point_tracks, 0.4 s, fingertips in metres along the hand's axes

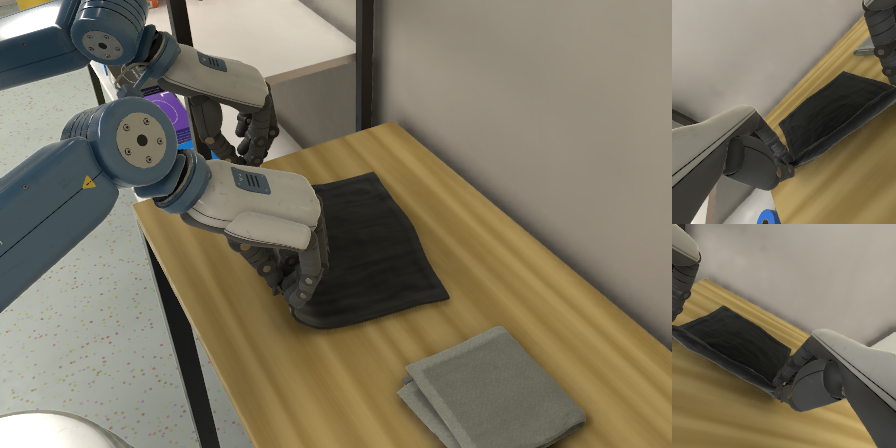R -67 57 807, 7 71 70, 96 -25 15, 0, tips 20 58 177, 31 74 179, 5 72 179, -18 70 173, -40 73 155. L -137 -92 995, 7 72 69, -96 24 -15, 0, tips 19 -54 177, 25 -75 179, 6 -73 178, -18 -70 173, -39 -73 155. Camera 657, -2 -76 -65
0: (265.8, 197.6, 0.723)
1: (272.3, 272.2, 0.806)
2: (288.2, 268.0, 0.809)
3 thumb: (0.020, 0.058, 0.177)
4 index: (0.031, 0.074, 0.179)
5 middle: (0.005, 0.072, 0.179)
6 ring: (-0.018, 0.070, 0.173)
7 little: (-0.040, 0.073, 0.155)
10: (229.5, 93.8, 0.911)
11: (237.7, 163.3, 0.993)
12: (250.7, 160.2, 0.996)
13 thumb: (0.019, -0.054, 0.177)
14 index: (0.025, -0.075, 0.179)
15 middle: (0.006, -0.073, 0.178)
16 ring: (-0.018, -0.070, 0.173)
17 little: (-0.039, -0.073, 0.155)

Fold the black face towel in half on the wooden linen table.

0: (282.1, 181.4, 0.713)
1: (290.9, 257.2, 0.797)
2: (306.7, 252.4, 0.800)
3 thumb: (0.027, 0.100, 0.157)
4 index: (0.027, 0.049, 0.168)
5 middle: (0.007, 0.059, 0.172)
7 little: (-0.039, 0.074, 0.155)
10: (240.6, 79.2, 0.900)
11: (250.5, 149.2, 0.984)
12: (263.5, 145.8, 0.986)
13 thumb: (0.026, -0.098, 0.157)
14 index: (0.028, -0.049, 0.168)
15 middle: (0.007, -0.061, 0.172)
16 ring: (-0.018, -0.071, 0.173)
17 little: (-0.039, -0.074, 0.155)
